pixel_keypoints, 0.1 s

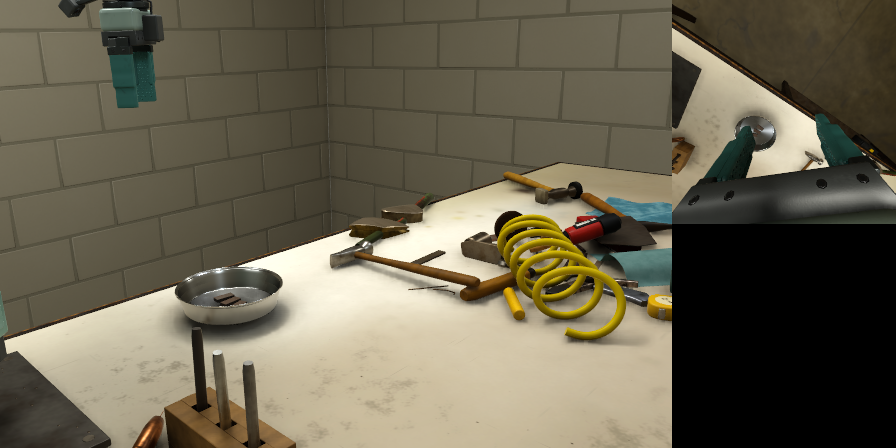R -296 -190 922, 3 96 29, 1 -29 96, 79. Camera 1264, -3 -96 -28

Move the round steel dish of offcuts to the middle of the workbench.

R299182458303318481316309447
